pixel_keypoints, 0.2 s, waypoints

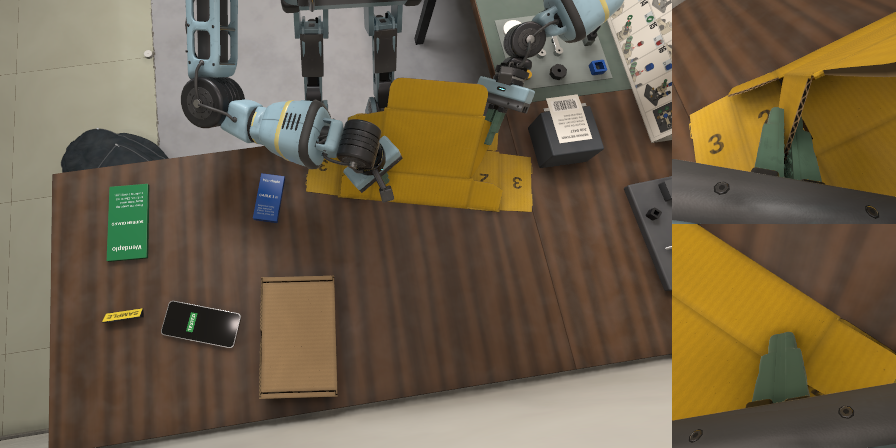R 105 -100 1021, 31 21 93, -76 64 10, 0. L 333 -190 1009, -26 90 34, -74 -41 52, 3. Base. Camera 1008, 1 -26 -96

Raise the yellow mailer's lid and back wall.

R534405516549427515542435515 L668293508642371513649375517 B500500500
